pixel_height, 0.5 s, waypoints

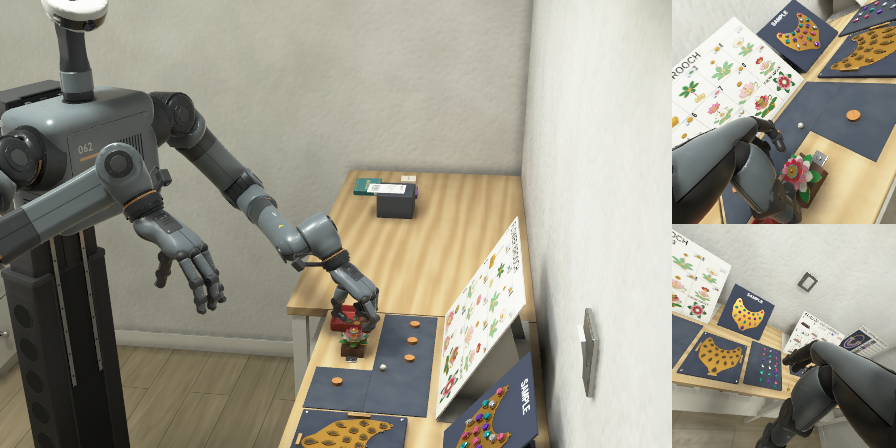R -251 611 1215, 0 100 0, 84 0 -55, 96, tips 17 -13 122, 29 106 123, 6 107 125, -18 107 121. L 28 909 1619, -1 100 1, -85 -1 52, 27, tips 17 -16 108, 27 -76 109, 6 -44 75, -13 -40 67. Base. Camera 967, -1 38 92, 100 2 0

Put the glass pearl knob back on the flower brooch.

R187288356 L355317077500501499501t500500500i500500500m500500499r500500500 B500500500
